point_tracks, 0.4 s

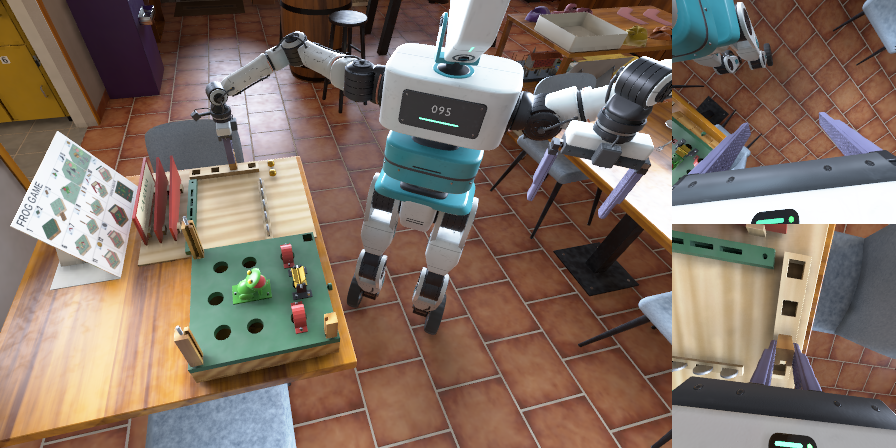R -397 -252 1413, -2 68 73, -23 -71 66, 27. L 481 -46 774, -2 69 73, 93 28 -23, 128. Base. Camera 939, 2 -69 -73
0: (224.0, 129.2, 1.325)
1: (230.5, 160.3, 1.398)
2: (229.9, 152.9, 1.428)
10: (597.1, 153.3, 0.687)
11: (605.4, 210.3, 0.757)
12: (528.7, 191.7, 0.791)
base: (0.000, 0.000, 0.000)

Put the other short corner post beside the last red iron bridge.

0: (223.6, 118.7, 1.281)
1: (230.4, 149.2, 1.362)
2: (229.6, 146.1, 1.375)
10: (597.5, 153.3, 0.687)
11: (605.8, 210.3, 0.757)
12: (529.1, 191.6, 0.791)
